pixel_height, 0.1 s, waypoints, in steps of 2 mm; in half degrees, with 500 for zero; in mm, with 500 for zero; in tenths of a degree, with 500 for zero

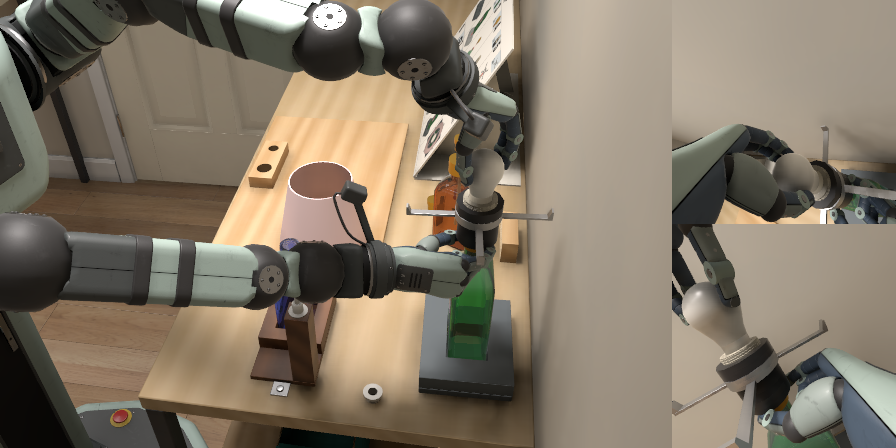R 136 557 623, 66 20 73, 74 1 -67, 15, tips 12 20 104, 12 58 105, 6 38 53, -9 37 47. L 139 448 626, 0 100 0, -79 0 -61, 37, tips 13 -14 104, 20 -64 105, 5 -64 105, -8 -34 53. Base. Camera 1545, -3 64 77, 100 5 0

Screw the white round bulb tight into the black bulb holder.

R472242494500500500485t503528489i505473489m500500500r500500500 L483164549500551500485t501474493i499514497m500515496r500500498 B500500500
